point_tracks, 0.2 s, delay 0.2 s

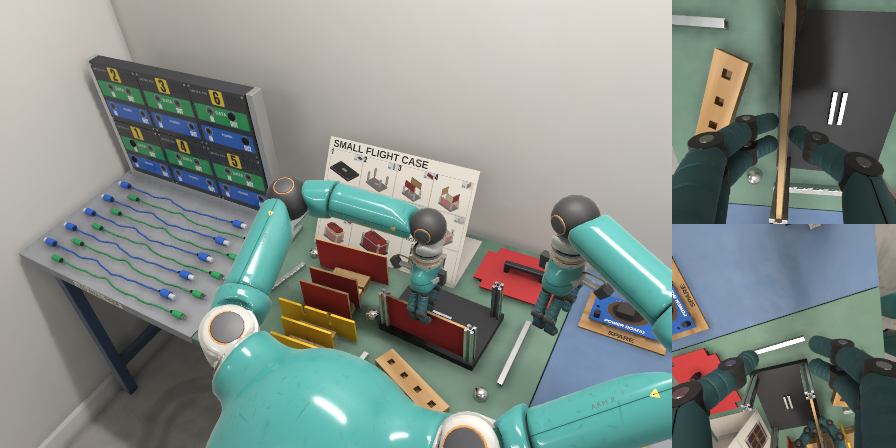R 404 166 1084, 12 75 65, -72 52 -46, 45, tips 0 -32 145, 12 30 147, -12 30 147. L 196 191 1294, 7 80 60, 58 -53 62, 9, tips 0 13 145, 12 -13 147, -12 -13 147. Base. Camera 1124, -12 -75 -65
0: (564.9, 267.7, 1.007)
1: (565.9, 303.7, 1.099)
2: (546.5, 324.5, 1.070)
3: (0.000, -0.032, 0.145)
4: (0.012, 0.030, 0.147)
5: (-0.012, 0.030, 0.147)
10: (426.0, 269.6, 1.222)
11: (428.3, 306.7, 1.303)
12: (421.7, 315.0, 1.285)
13: (0.000, 0.013, 0.145)
14: (0.012, -0.013, 0.147)
15: (-0.012, -0.013, 0.147)
base: (0.000, 0.000, 0.000)

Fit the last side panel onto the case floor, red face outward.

0: (564.9, 267.7, 1.006)
1: (565.9, 303.7, 1.099)
2: (546.5, 324.4, 1.069)
10: (421.6, 255.5, 1.211)
11: (425.1, 292.6, 1.295)
12: (416.7, 303.1, 1.271)
13: (0.000, 0.017, 0.145)
14: (0.012, -0.017, 0.147)
15: (-0.012, -0.017, 0.147)
